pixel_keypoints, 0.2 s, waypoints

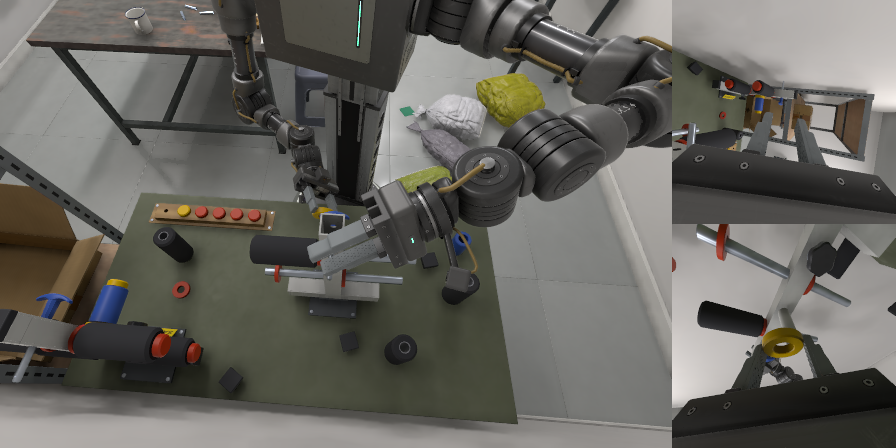R -29 -33 769, 25 72 -65, 79 24 57, 51. L -14 44 397, -90 41 12, -34 -52 -78, 32. Base. Camera 884, 0 -45 -89

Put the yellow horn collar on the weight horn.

R487438493488472483509486475 L577490501
